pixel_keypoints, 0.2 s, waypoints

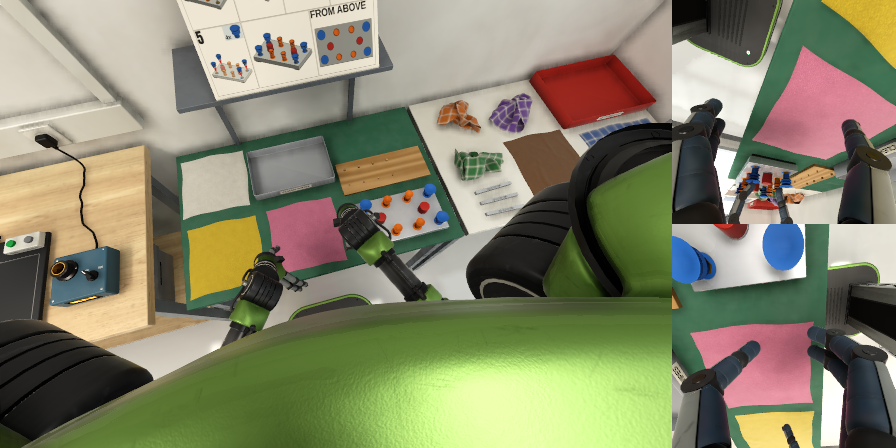R 38 30 866, 0 36 93, 23 91 -35, 52, tips 0 -35 145, 12 34 147, -12 34 146. L -149 136 857, 28 16 95, -58 -76 30, 126, tips 0 75 145, 12 -74 147, -12 -74 147. Base. Head -15 69. Camera 1730, 0 -36 -93

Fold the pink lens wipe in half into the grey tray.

R510493497506497499513531496t500500500i500500500m500500500 L431565499439537499464592499 B500500500 E500500
